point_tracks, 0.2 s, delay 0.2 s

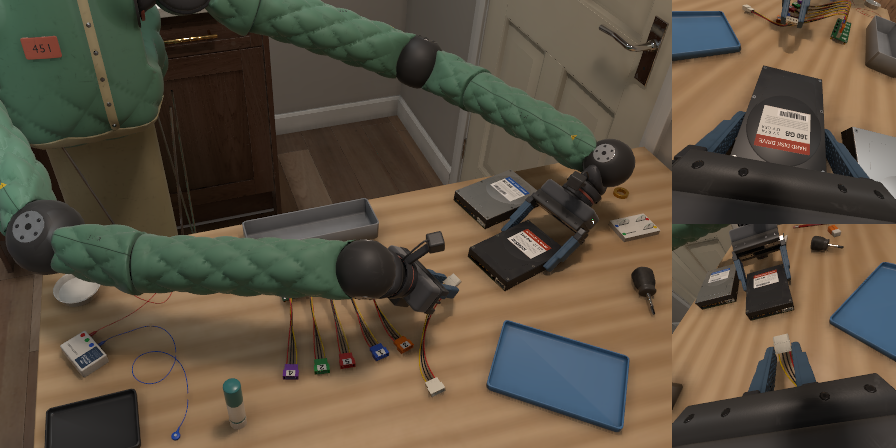R 182 103 1084, 67 18 72, 52 58 -62, 22. L 360 41 1207, -67 73 11, -52 -57 63, 102. Camera 863, 0 -74 -67
0: (400.9, 276.2, 0.997)
1: (435.9, 276.7, 1.097)
2: (451.5, 292.8, 1.071)
10: (573.6, 197.7, 1.194)
11: (505.4, 226.5, 1.246)
12: (551.8, 265.3, 1.169)

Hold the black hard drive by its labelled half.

0: (401.2, 276.6, 0.997)
1: (439.9, 280.9, 1.091)
2: (447.9, 289.2, 1.077)
10: (574.5, 188.1, 1.175)
11: (507.4, 219.6, 1.226)
12: (550.6, 255.3, 1.155)
